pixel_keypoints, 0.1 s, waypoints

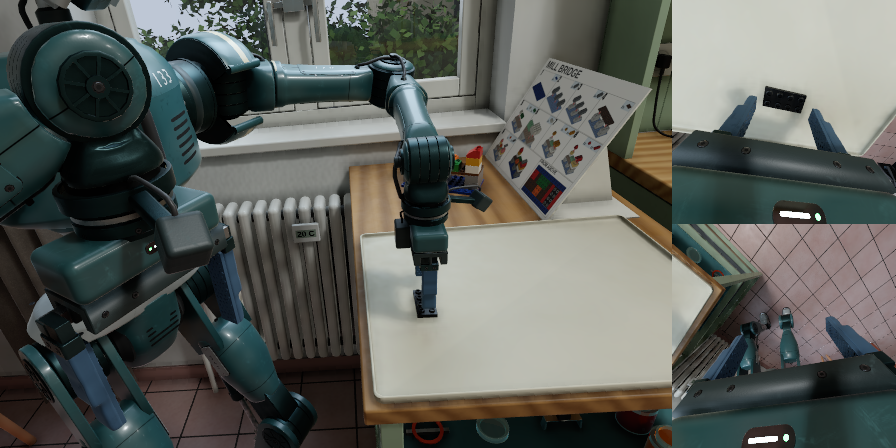R -126 102 342, 9 88 47, -53 44 -73, 110. L 141 95 683, 9 87 48, -5 48 -88, 73. Base. Camera 1315, -9 -88 -47

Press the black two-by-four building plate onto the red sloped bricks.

L588506517592632515584578514 B500500500
